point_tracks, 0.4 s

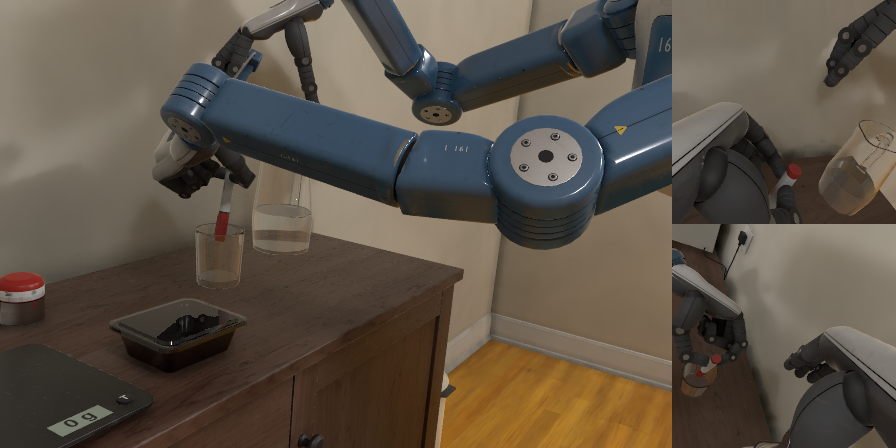R -121 -225 1257, -7 97 24, -98 -2 -22, 136, tips 21 -15 175, 30 148 177, 6 149 178, -18 150 173, -40 147 146. L -174 -72 1161, 37 50 78, 83 20 -52, 3, tips 24 -48 155, 26 -80 156, 9 -64 89, -14 -61 79, -31 -60 72. Camera 392, 7 -97 -24
0: (270.5, 27.6, 1.229)
1: (310.1, 99.6, 1.274)
2: (222.9, 94.4, 1.240)
3: (0.021, -0.015, 0.175)
4: (0.030, 0.148, 0.177)
5: (0.006, 0.149, 0.178)
6: (-0.018, 0.150, 0.173)
7: (-0.040, 0.147, 0.146)
10: (190.6, 136.2, 1.067)
11: (234.7, 180.8, 1.155)
12: (224.3, 178.5, 1.167)
13: (0.024, -0.048, 0.155)
14: (0.026, -0.080, 0.156)
15: (0.009, -0.064, 0.089)
16: (-0.014, -0.061, 0.079)
17: (-0.031, -0.060, 0.072)

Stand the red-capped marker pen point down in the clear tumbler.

0: (270.6, 27.6, 1.229)
1: (310.1, 99.6, 1.274)
2: (222.9, 94.4, 1.240)
10: (189.5, 171.5, 1.080)
11: (232.5, 212.8, 1.168)
12: (223.5, 210.5, 1.179)
13: (0.026, -0.058, 0.151)
14: (0.028, -0.072, 0.153)
17: (-0.030, -0.059, 0.072)
